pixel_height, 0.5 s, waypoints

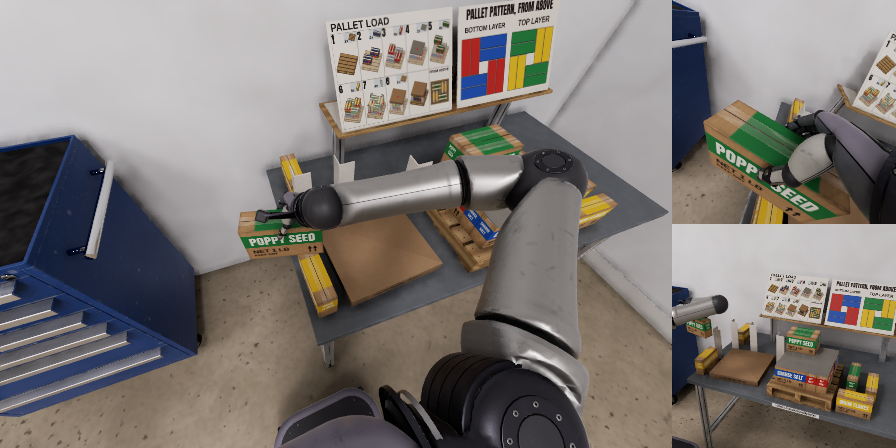R -120 471 360, -45 89 -5, -12 0 99, 50, tips 13 7 105, 18 70 105, 3 70 106, -10 70 102. Base. Head -23 53. Camera 787, 0 80 60, 100 0 0

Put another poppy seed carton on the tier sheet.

R281222318500500500485t501527495i500487499m500489497r500497500 B474355519
